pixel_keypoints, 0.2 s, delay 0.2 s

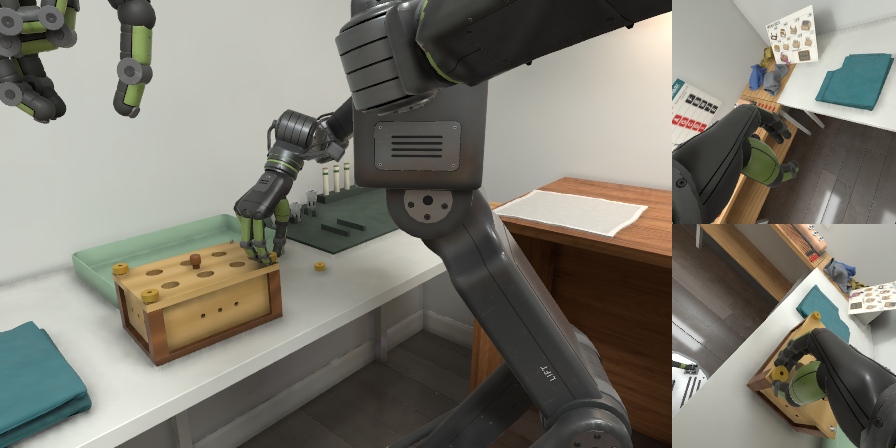R -114 51 847, 3 95 31, -60 26 -75, 17, tips 15 30 124, 24 62 126, 6 62 125, -10 42 56, -22 42 51. L -164 -83 321, 2 95 31, 99 -6 10, 34, tips 15 -22 124, 23 -71 125, 7 -71 125, -10 -41 66, -21 -39 60. Base. Camera 1192, -3 -95 -31

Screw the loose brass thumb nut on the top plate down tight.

R428439498441534503427547494t500497500i500504500m500503500r500499500l501500500 L214081500t500500500i500500500r500500500l500500500 B500500500
